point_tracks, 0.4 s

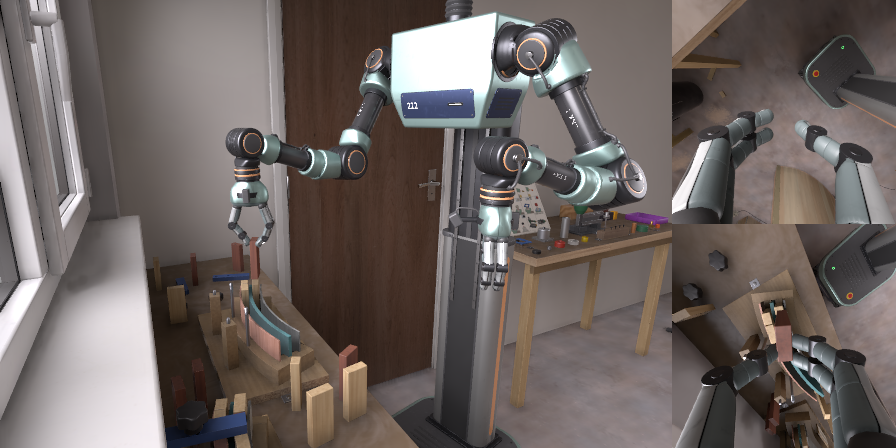R -203 39 1025, 3 97 25, 100 -3 1, 12, tips 0 -14 144, 12 15 145, -12 15 145. L 296 105 807, 1 97 25, 18 -25 95, 23, tips 0 21 145, 12 -19 146, -12 -19 146. Base. Camera 1320, -1 -97 -25
0: (248.0, 190.7, 0.994)
1: (245.6, 239.2, 1.024)
2: (258.4, 238.8, 1.025)
3: (0.000, -0.014, 0.144)
4: (0.012, 0.015, 0.145)
5: (-0.012, 0.015, 0.145)
10: (493.7, 217.1, 0.777)
11: (486.3, 273.4, 0.828)
12: (490.0, 281.8, 0.786)
13: (0.000, 0.021, 0.145)
14: (0.012, -0.019, 0.146)
15: (-0.012, -0.019, 0.146)
base: (0.000, 0.000, 0.000)

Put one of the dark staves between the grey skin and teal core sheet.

0: (249.7, 197.9, 0.957)
1: (249.5, 248.3, 0.985)
2: (258.1, 247.3, 0.990)
3: (0.000, -0.002, 0.138)
4: (0.012, 0.004, 0.141)
5: (-0.012, 0.005, 0.142)
10: (493.9, 217.3, 0.777)
11: (486.4, 273.5, 0.828)
12: (490.2, 282.0, 0.786)
13: (0.000, 0.022, 0.145)
